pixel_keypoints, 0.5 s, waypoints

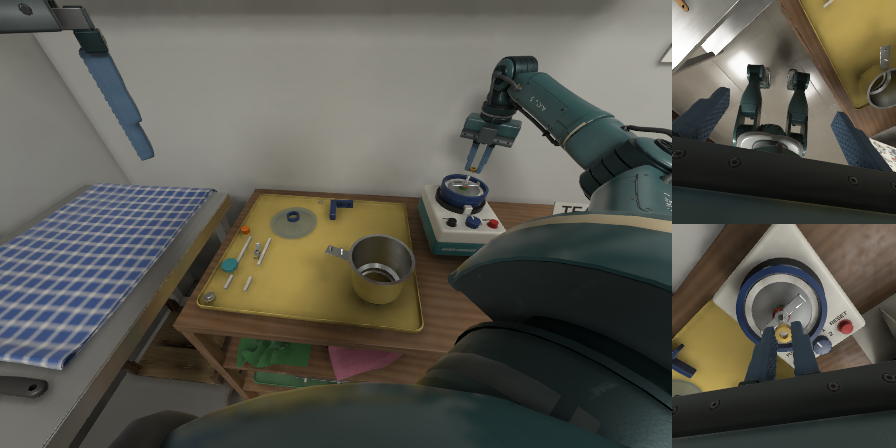R 360 -150 637, 0 74 67, 83 37 -41, 17. L -212 -45 176, 0 74 67, 82 -38 43, 110. Base. Head -35 42. Camera 1310, 0 -74 -67

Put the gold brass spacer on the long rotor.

R654345505629413502641417507 L075081501 B500500501
